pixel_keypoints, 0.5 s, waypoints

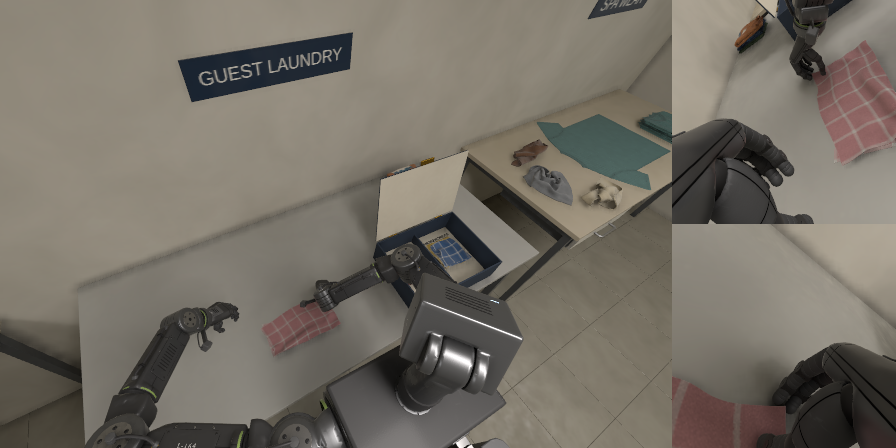R -62 282 1194, -5 64 77, -10 -77 64, 26, tips 12 20 105, 18 58 105, 3 59 105, -11 59 102, -23 61 92. L -341 317 969, -4 63 77, -60 60 -53, 34, tips 13 -16 105, 18 -63 105, 3 -63 105, -10 -63 102, -23 -64 91. Base. Camera 1116, 5 -64 -77

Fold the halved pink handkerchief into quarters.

R484583500484611504483600496t500508500i500492500m500492500r500492500l500492500 L383624500385659497400636502t500500500i500500501m500500500r500500500l500500500 B500500500
